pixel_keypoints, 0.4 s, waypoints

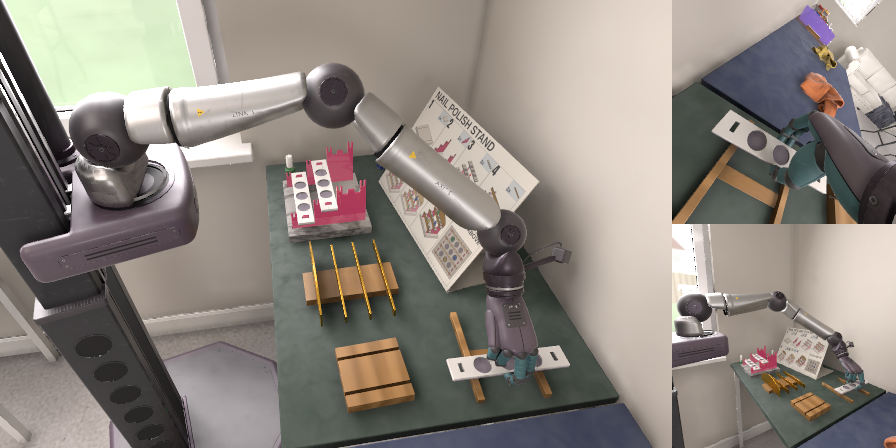R 303 242 809, 3 74 67, 11 66 -74, 35, tips 15 21 125, 24 70 126, 6 71 125, -10 42 56, -22 42 51. Base. Camera 1544, -3 -75 -67

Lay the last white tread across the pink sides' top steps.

R625512552608573537622595556t501516497i499492498m500495499r500500500l500500500 B500500500
